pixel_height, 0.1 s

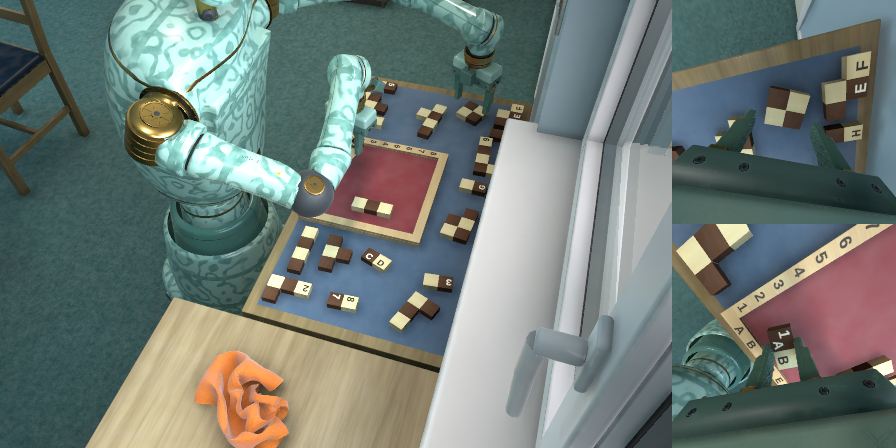R -18 1039 1080, -1 100 0, 81 0 -58, 28. L 285 1047 1232, 0 100 0, 71 0 -71, 75. Base. Camera 1100, -4 78 63, 100 5 0

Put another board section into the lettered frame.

R345140054500473500472 L473099051500497499500 B500500500
